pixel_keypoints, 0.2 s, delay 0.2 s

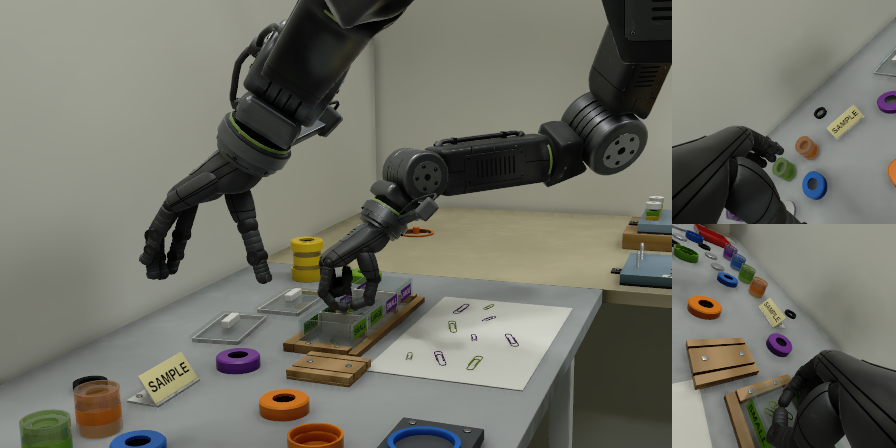R 15 114 1167, 2 100 1, -98 3 -19, 0, tips 15 30 90, 16 45 92, 5 37 57, -9 34 51, -18 34 46. L -111 41 837, 3 98 20, 92 5 -39, 81, tips 13 10 103, 18 -89 104, 3 -90 105, -11 -90 102, -24 -88 86. Camera 385, -3 -98 -20

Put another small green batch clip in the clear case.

R493503504502642505487643504t500503499i500497498m500500498r500501498l500500498 L371371500427571500332560500
